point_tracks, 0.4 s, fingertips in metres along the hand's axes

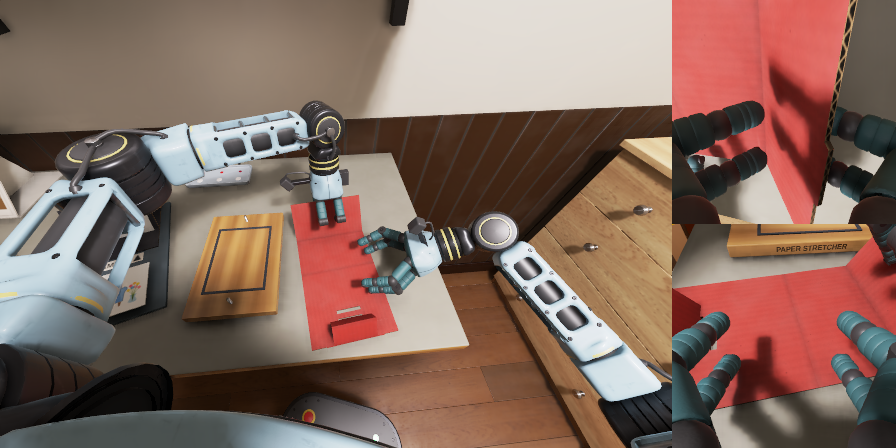R 67 82 488, -89 30 33, -2 -76 65, 75, tips 19 -46 131, 19 45 131, -19 46 131, -19 -43 132. L -19 -10 576, 3 75 66, -21 -64 74, 23, tips 19 20 109, 19 -19 109, -19 -19 109, -19 19 109. Base. Head 13 50. Camera 468, 0 -64 -76
0: (429.5, 247.7, 0.449)
1: (371.1, 285.8, 0.458)
2: (366.0, 244.4, 0.519)
3 thumb: (0.019, -0.046, 0.131)
4 index: (0.019, 0.045, 0.131)
5 middle: (-0.019, 0.046, 0.131)
6 ring: (-0.019, -0.043, 0.132)
10: (323.9, 173.7, 0.497)
11: (325.5, 213.2, 0.592)
12: (328.9, 224.5, 0.560)
13 thumb: (0.019, 0.020, 0.109)
14 index: (0.019, -0.019, 0.109)
15 middle: (-0.019, -0.019, 0.109)
16 ring: (-0.019, 0.019, 0.109)
base: (0.000, 0.000, 0.000)
head: (0.231, 0.867)

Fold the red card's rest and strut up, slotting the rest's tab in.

0: (442.9, 259.7, 0.425)
1: (389.1, 310.4, 0.422)
2: (372.4, 263.7, 0.483)
5 middle: (-0.019, 0.045, 0.131)
6 ring: (-0.019, -0.045, 0.131)
10: (323.9, 173.8, 0.498)
11: (325.4, 213.2, 0.592)
12: (328.9, 224.6, 0.560)
13 thumb: (0.019, 0.019, 0.109)
14 index: (0.019, -0.020, 0.109)
